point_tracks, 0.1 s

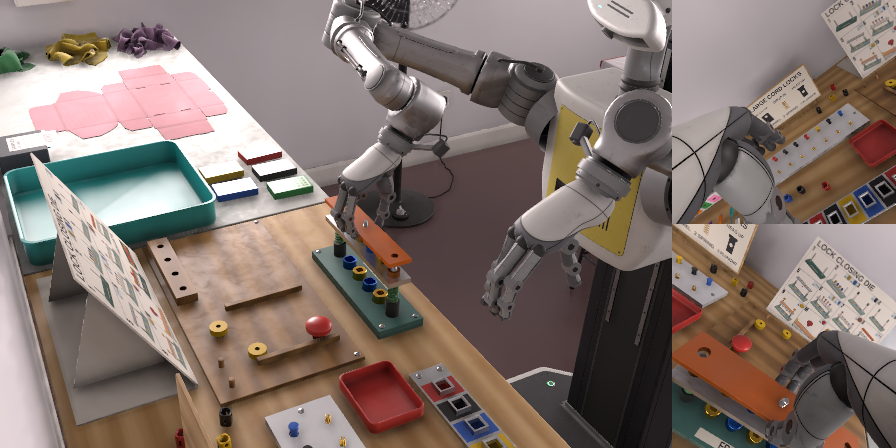R 53 3 1408, 0 86 52, -89 23 -38, 38, tips 14 22 134, 25 77 135, 7 77 136, -11 47 60. L 247 79 984, 0 85 53, 90 -23 37, 104, tips 9 10 133, 25 -112 135, 7 -113 135, -11 -113 131. Base. Camera 882, 0 -85 -53
0: (365.8, 164.8, 1.346)
1: (378.5, 220.9, 1.419)
2: (350.0, 228.3, 1.397)
3: (0.014, 0.022, 0.134)
4: (0.025, 0.077, 0.135)
5: (0.007, 0.077, 0.136)
6: (-0.011, 0.047, 0.060)
10: (545.3, 203.6, 0.921)
11: (570.6, 273.4, 1.007)
12: (491.1, 299.1, 0.961)
13: (0.009, 0.010, 0.133)
14: (0.025, -0.112, 0.135)
15: (0.007, -0.113, 0.135)
16: (-0.011, -0.113, 0.131)
base: (0.000, 0.000, 0.000)

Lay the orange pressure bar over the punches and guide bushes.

0: (365.7, 169.0, 1.350)
1: (374.8, 225.6, 1.421)
2: (353.5, 231.2, 1.404)
3: (0.015, 0.051, 0.126)
4: (0.024, 0.062, 0.132)
5: (0.007, 0.062, 0.131)
10: (545.3, 203.8, 0.921)
11: (570.6, 273.6, 1.007)
12: (491.1, 299.3, 0.961)
